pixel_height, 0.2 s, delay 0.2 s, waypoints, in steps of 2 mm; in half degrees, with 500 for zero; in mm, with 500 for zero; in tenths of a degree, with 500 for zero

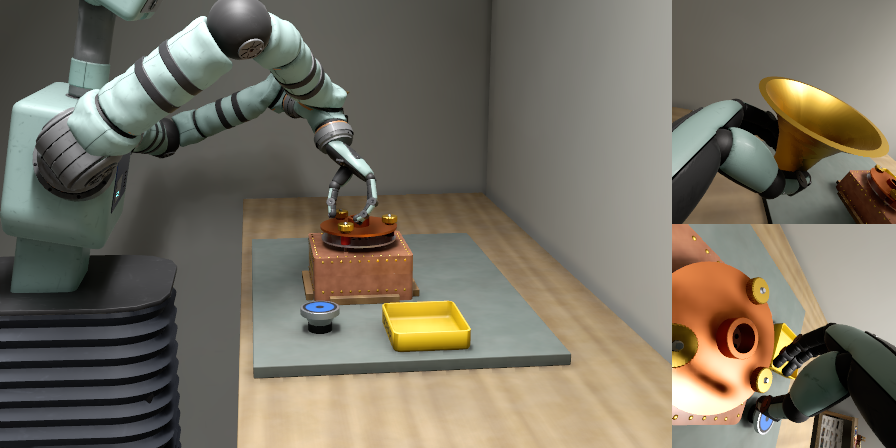R 13 367 1504, -29 88 -39, 90 10 -43, 33, tips 13 17 105, 20 62 105, 5 63 105. L -22 285 1970, 9 31 -95, -100 0 -9, 29, tips 13 -18 104, 20 -59 105, 5 -59 105. Base. Camera 1363, 0 25 97, 100 1 0

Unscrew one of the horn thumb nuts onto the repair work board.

R345219493500499500500t500499500i500501500 L325121539500500500486t502487497i499506499m500507498 B500500500
